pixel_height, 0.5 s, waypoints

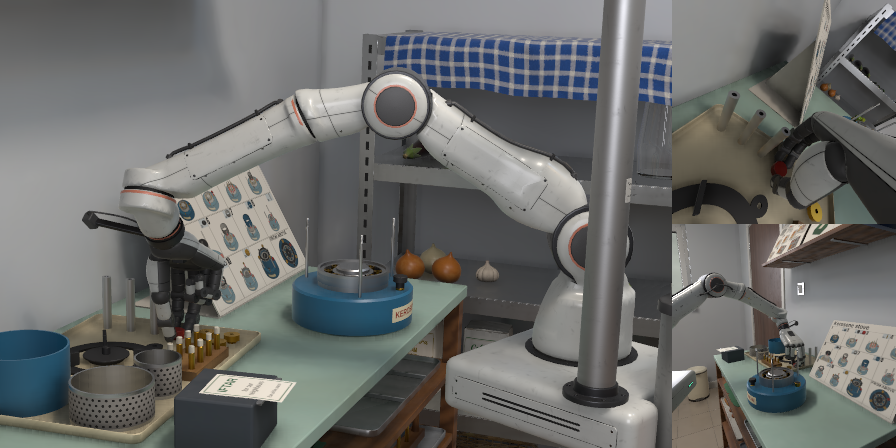R -264 581 1817, 0 100 -1, 30 1 95, 22, tips 22 46 175, 33 90 178, 8 88 177, -14 58 84, -30 58 76. Base. Camera 607, 0 21 98, 100 -2 0

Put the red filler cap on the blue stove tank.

R175315045500497500485t500508499i499495499m500496499r499503495l500502496 B500500500
